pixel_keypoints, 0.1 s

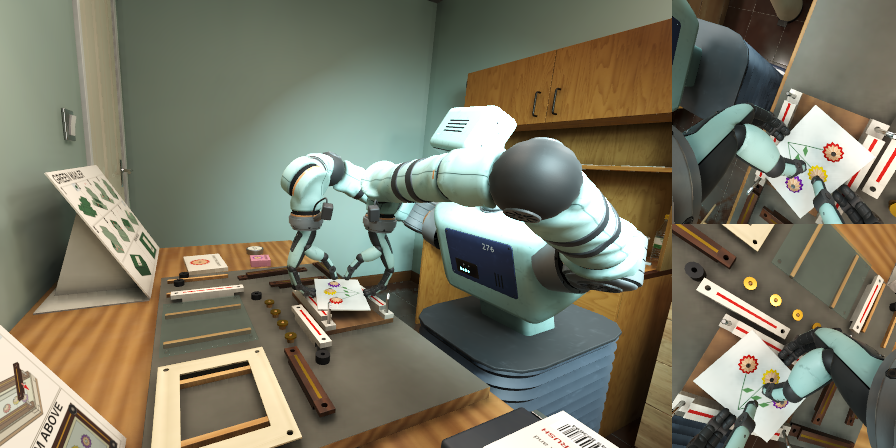R -28 117 647, 59 76 27, -79 61 2, 40, tips 13 13 104, 18 66 105, 4 64 104. L 46 120 657, -68 73 12, -73 -65 -21, 41, tips 13 -12 105, 17 -64 105, 4 -66 106. Base. Camera 1131, 5 -98 -19

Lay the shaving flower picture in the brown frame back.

R446520500497573500471603500t500499500i500502500m500496500 L564524500511573499534603502t500501499i500499499m500502498 B500500500
